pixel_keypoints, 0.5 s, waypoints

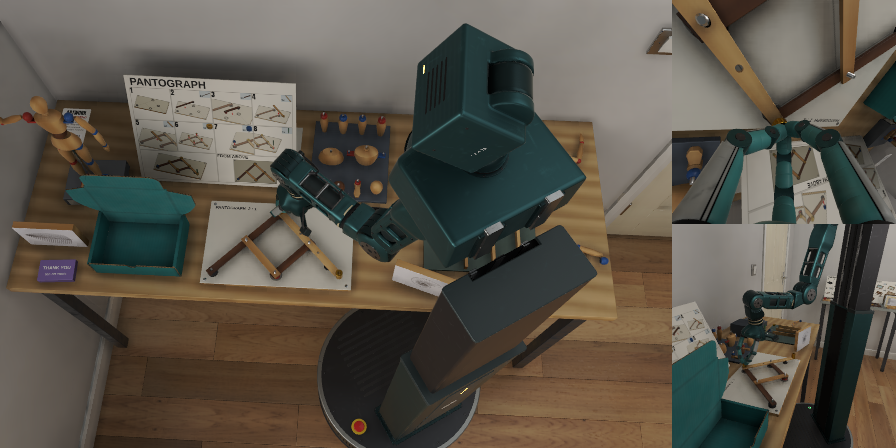R -141 -41 1621, -43 24 87, -86 -39 -31, 0, tips 0 -4 150, 8 4 153, -8 4 153. Base. Camera 2328, 0 -40 -92

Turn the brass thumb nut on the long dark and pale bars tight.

R444478493445483501444471504t500507498i486492492m513492493 B500500500
